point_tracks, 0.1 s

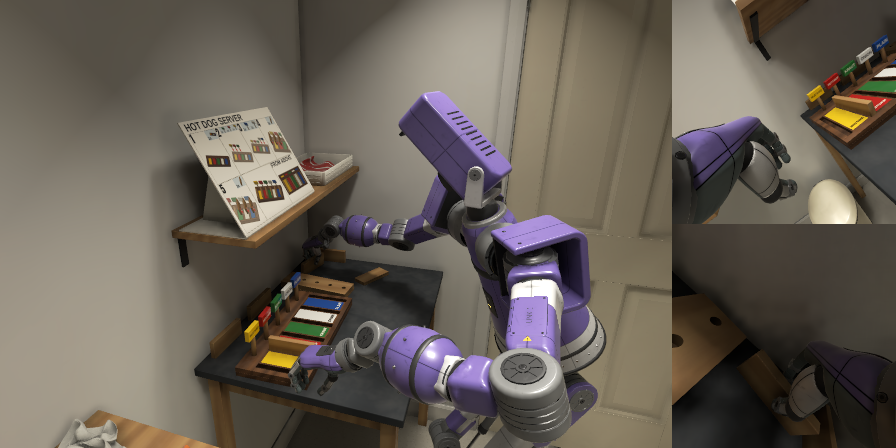R -96 156 1784, 6 81 58, -91 -20 36, 11, tips 17 34 124, 20 61 125, 4 59 125, -12 56 122. L -50 353 935, -22 87 43, 89 36 -29, 25, tips 15 -27 124, 21 -67 125, 4 -67 126, -13 -67 122. Base. Camera 792, -2 -94 -34
0: (309.4, 237.5, 1.714)
1: (315.2, 261.1, 1.778)
2: (308.7, 259.4, 1.790)
3: (0.017, 0.034, 0.124)
4: (0.020, 0.061, 0.125)
5: (0.004, 0.059, 0.125)
6: (-0.012, 0.056, 0.122)
10: (323.2, 342.9, 0.883)
11: (321.0, 389.0, 0.929)
12: (303.2, 379.4, 0.941)
13: (0.015, -0.027, 0.124)
14: (0.021, -0.067, 0.125)
15: (0.004, -0.067, 0.126)
16: (-0.013, -0.067, 0.122)
base: (0.000, 0.000, 0.000)

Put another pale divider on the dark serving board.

0: (309.3, 234.7, 1.710)
1: (314.0, 258.2, 1.776)
2: (309.7, 257.1, 1.784)
3: (0.017, 0.052, 0.118)
4: (0.020, 0.051, 0.122)
5: (0.004, 0.054, 0.123)
6: (-0.013, 0.054, 0.121)
10: (323.2, 342.9, 0.883)
11: (321.1, 389.0, 0.929)
12: (303.1, 379.3, 0.941)
14: (0.021, -0.066, 0.125)
15: (0.004, -0.066, 0.125)
